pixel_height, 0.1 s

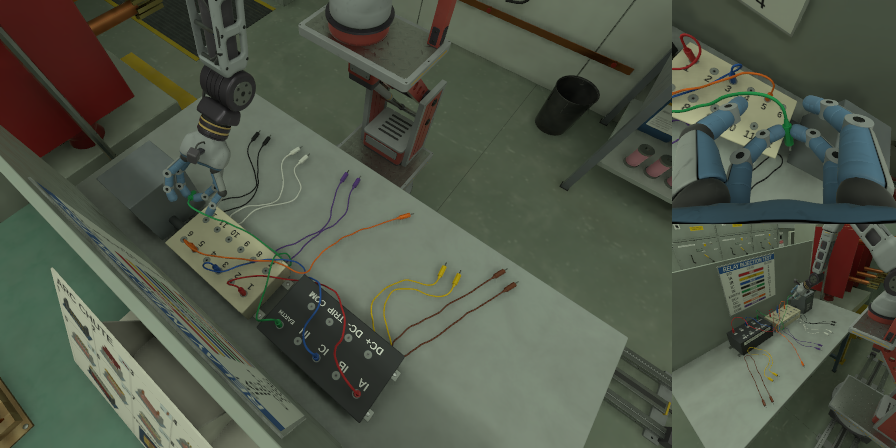R -305 631 383, -43 71 -56, -90 -35 25, 61, tips 19 -48 147, 18 29 147, -18 14 145, -18 -6 145. Base. Camera 830, 1 89 45, 100 -1 0

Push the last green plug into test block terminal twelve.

R191194198482508505499t500500500i500500500m500456468r500542465
